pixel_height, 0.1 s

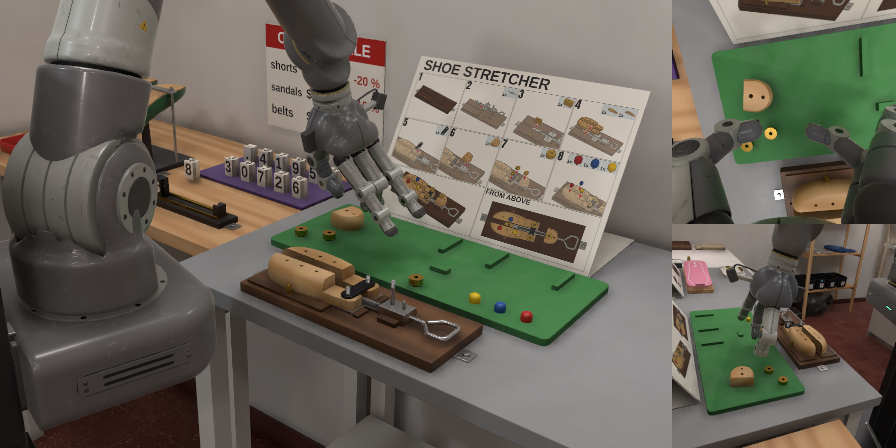R 30 464 1203, 18 96 19, 63 3 -77, 50, tips 0 -38 160, 30 121 160, 0 36 162, -30 124 157. Camera 547, 0 39 92, 100 -1 0

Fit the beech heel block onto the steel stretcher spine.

R349195076502503494501t500500500i500504496m500500500r500500500
